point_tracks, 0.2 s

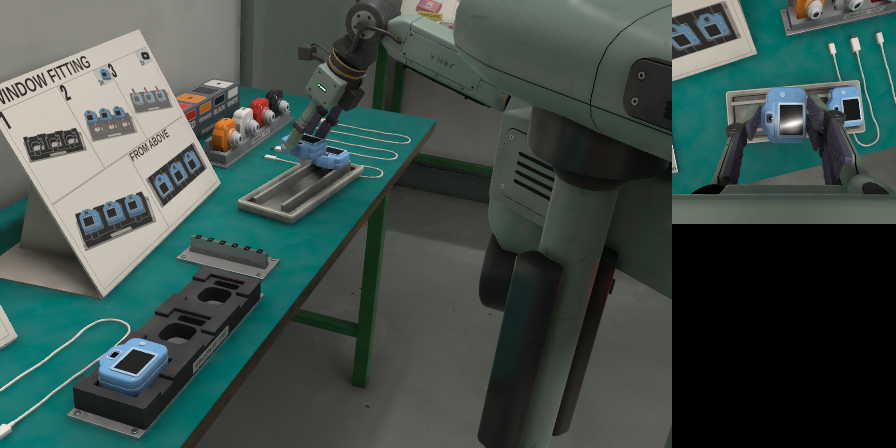R -54 -153 1313, -46 65 61, 54 -34 77, 56. Base. Camera 556, 7 -90 -44
0: (335.4, 81.7, 1.240)
1: (290.8, 140.2, 1.283)
2: (316.1, 129.2, 1.342)
base: (0.000, 0.000, 0.000)

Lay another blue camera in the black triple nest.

0: (323.9, 86.2, 1.186)
1: (280.8, 144.8, 1.241)
2: (308.4, 135.7, 1.288)
